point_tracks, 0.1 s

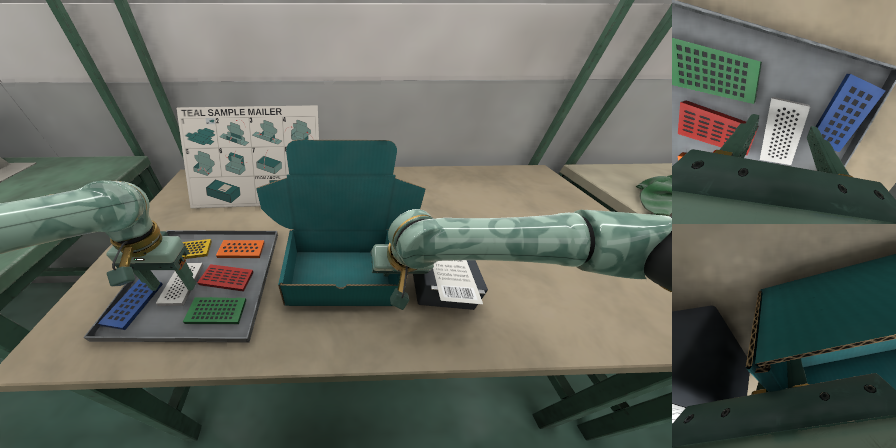R 128 110 573, 0 42 91, -100 -1 0, 9. L -353 128 527, 0 75 66, -100 0 -1, 68. Base. Head 0 41. Camera 1282, 0 -76 -65
0: (402.7, 254.8, 0.464)
1: (395.9, 270.2, 0.573)
2: (383.5, 270.1, 0.573)
10: (142.2, 243.4, 0.448)
11: (150.2, 282.7, 0.527)
12: (191.4, 282.4, 0.528)
base: (0.000, 0.000, 0.000)
head: (0.001, 0.714)

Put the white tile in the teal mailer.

0: (402.5, 257.5, 0.466)
1: (393.8, 271.5, 0.576)
2: (385.3, 271.4, 0.576)
10: (147.5, 250.9, 0.461)
11: (154.6, 288.0, 0.540)
12: (194.8, 287.7, 0.541)
head: (-0.002, 0.715)
